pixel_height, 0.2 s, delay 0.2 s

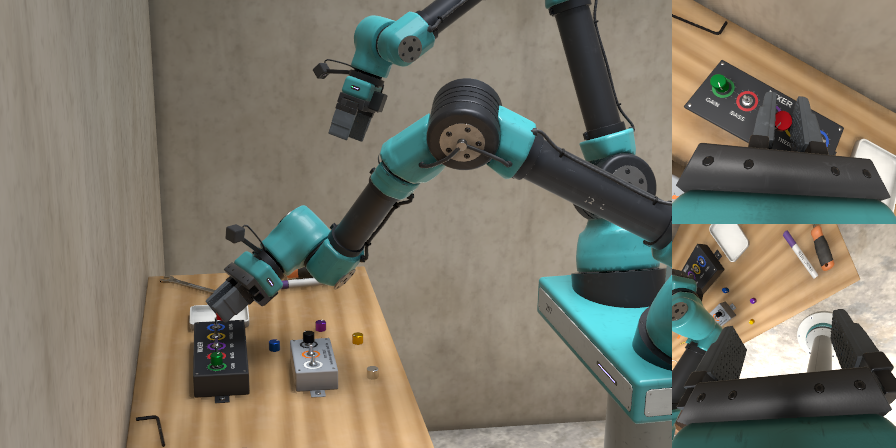R 18 520 2115, -34 93 -15, 30 26 92, 94. L -203 735 1758, -73 54 -41, -48 2 88, 19. Camera 839, 0 32 95, 100 1 0

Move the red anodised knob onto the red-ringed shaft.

R347131319500500500500 L224323095503530498481
